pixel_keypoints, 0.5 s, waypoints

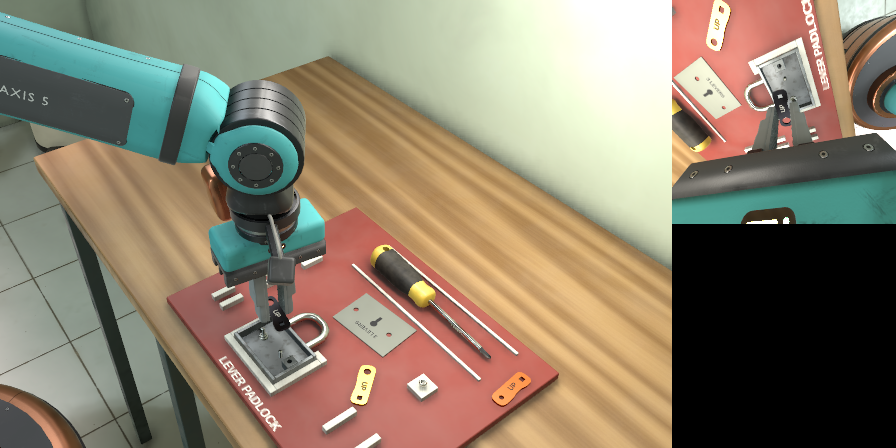R -70 91 785, 0 76 65, -89 30 -35, 17. Camera 641, 0 -76 -64

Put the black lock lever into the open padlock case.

R425533503442643502422660502
